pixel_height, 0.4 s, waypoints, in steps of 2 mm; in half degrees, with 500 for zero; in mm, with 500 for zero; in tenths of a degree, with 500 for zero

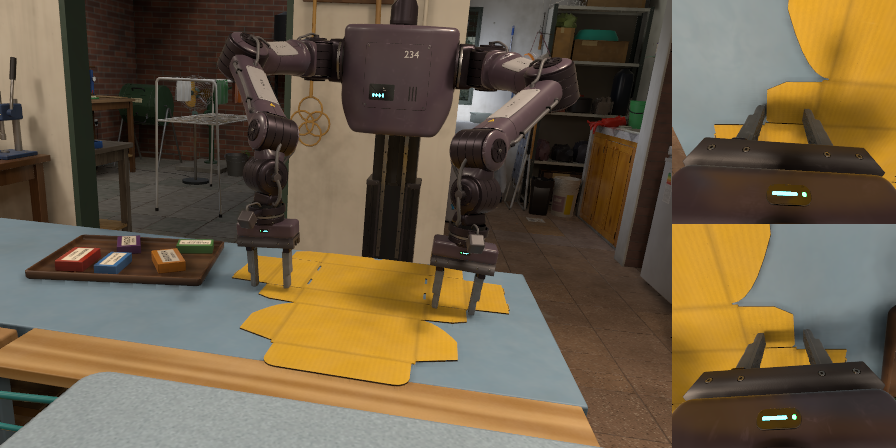R -107 381 951, 7 100 -1, -98 7 20, 55. L 237 381 881, -6 100 1, -98 -7 20, 55. Base. Camera 1200, 1 26 96, 100 -6 0

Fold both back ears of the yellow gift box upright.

R273284405499501501500 L454308406500501500500 B500500500
